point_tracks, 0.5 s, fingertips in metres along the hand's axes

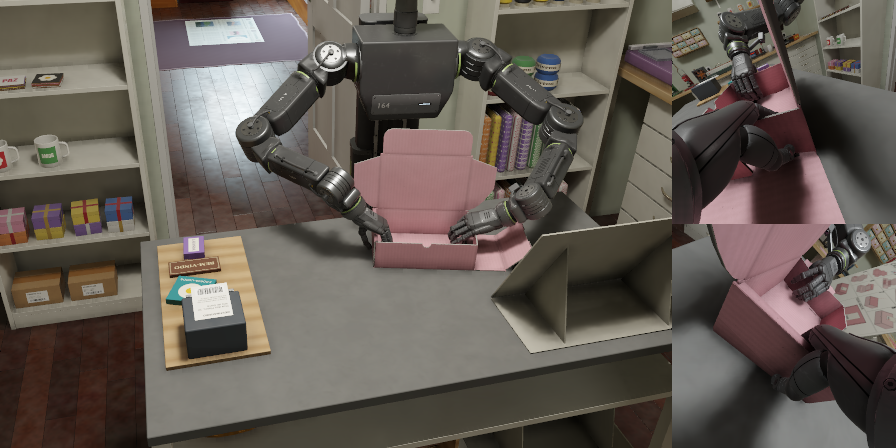R 94 56 1741, -1 85 52, 100 2 -1, 13, tips 13 30 102, 17 55 104, 4 56 105, -10 57 101, -24 58 92. L 333 30 1791, -26 59 76, 96 11 25, 13, tips 14 -37 101, 22 -46 100, 3 -79 105, -11 -79 102, -23 -83 88. Base. Camera 975, 1 -85 -52
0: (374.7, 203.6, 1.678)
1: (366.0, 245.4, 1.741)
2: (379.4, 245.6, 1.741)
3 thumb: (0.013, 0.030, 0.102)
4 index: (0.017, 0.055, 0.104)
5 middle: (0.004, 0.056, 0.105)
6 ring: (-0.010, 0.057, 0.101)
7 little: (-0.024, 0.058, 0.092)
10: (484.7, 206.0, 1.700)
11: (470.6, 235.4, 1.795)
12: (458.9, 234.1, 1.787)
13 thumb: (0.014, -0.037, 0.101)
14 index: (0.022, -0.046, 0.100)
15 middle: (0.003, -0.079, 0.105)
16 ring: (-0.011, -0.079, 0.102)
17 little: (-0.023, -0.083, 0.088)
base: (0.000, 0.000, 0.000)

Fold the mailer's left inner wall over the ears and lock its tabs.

0: (376.7, 183.0, 1.652)
1: (365.7, 226.1, 1.714)
2: (383.3, 226.4, 1.714)
3 thumb: (0.012, 0.021, 0.105)
4 index: (0.017, 0.056, 0.105)
5 middle: (0.004, 0.057, 0.106)
6 ring: (-0.010, 0.057, 0.102)
7 little: (-0.024, 0.060, 0.092)
10: (484.4, 206.9, 1.702)
11: (468.0, 235.8, 1.796)
12: (460.9, 235.0, 1.791)
13 thumb: (0.016, -0.049, 0.095)
14 index: (0.016, -0.032, 0.092)
15 middle: (0.003, -0.078, 0.105)
16 ring: (-0.010, -0.080, 0.102)
17 little: (-0.024, -0.083, 0.089)
